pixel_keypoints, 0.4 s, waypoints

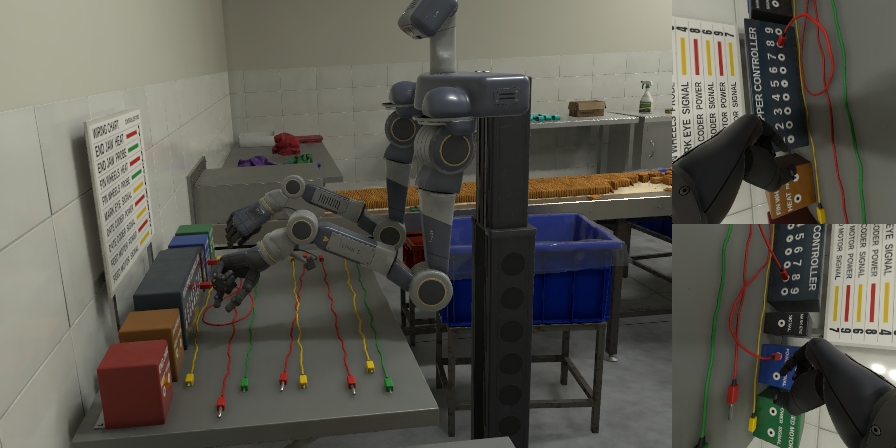R -288 56 1818, -51 60 61, -63 22 -74, 12, tips 15 28 124, 15 66 126, 7 44 74, -10 40 66, -21 39 60. L -239 171 1355, -44 83 -34, 75 13 -64, 11, tips 15 -28 124, 15 -66 125, 6 -43 74, -10 -40 66, -21 -39 59. Base. Camera 589, -5 -97 -25

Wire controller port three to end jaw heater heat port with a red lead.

R410502498407534507400536514t500500500i500501500m500500500r500500500l500500500 L401588417393672404381670395t500500500i500500500m500500500r500500500l500500500 B500500500
